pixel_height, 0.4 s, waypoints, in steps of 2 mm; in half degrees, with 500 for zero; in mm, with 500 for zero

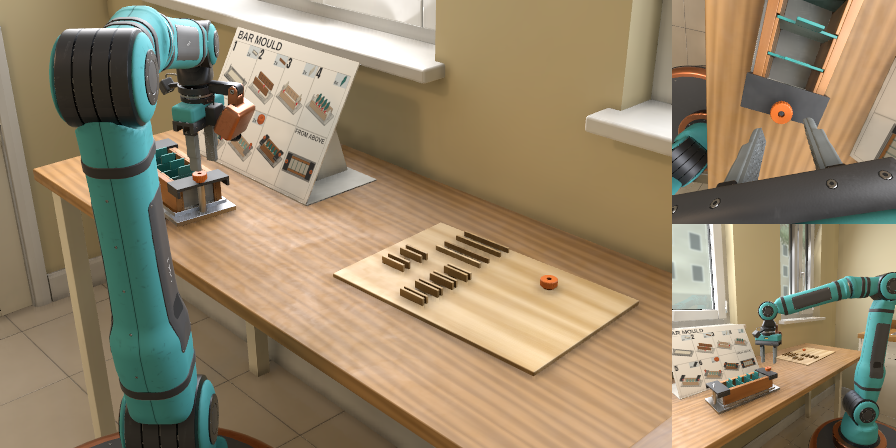R -272 658 1667, 0 100 0, 43 0 90, 46. Camera 1561, -1 43 90, 100 3 0

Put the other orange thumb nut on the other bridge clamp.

R272164459500443500500
